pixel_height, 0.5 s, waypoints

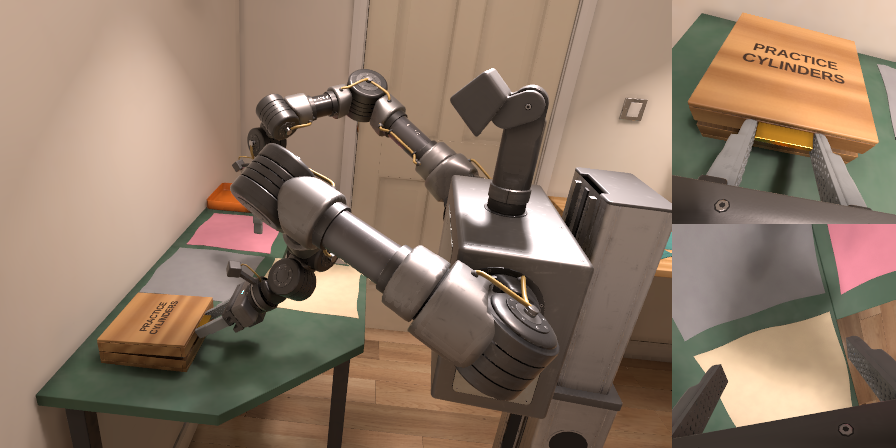R -148 491 1127, 0 100 0, 20 0 98, 110. L -221 584 799, -82 57 6, 8 0 100, 50. Base. Camera 642, 3 40 92, 100 -7 0

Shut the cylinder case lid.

R265219151 L207323053500500500497
